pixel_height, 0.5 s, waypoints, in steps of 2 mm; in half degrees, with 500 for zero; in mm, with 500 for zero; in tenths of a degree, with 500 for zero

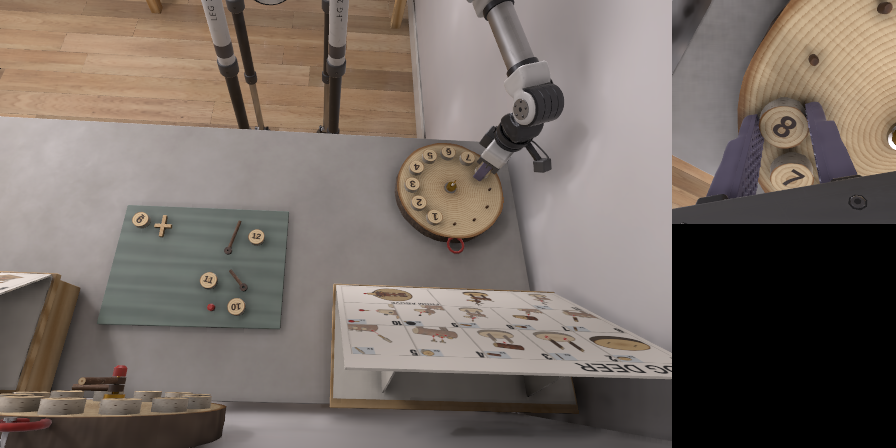R 387 734 451, -1 100 0, -65 0 -76, 33. Base. Camera 1558, 5 92 38, 100 -5 0

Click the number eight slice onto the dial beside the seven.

R482170409500499501489 B500500500
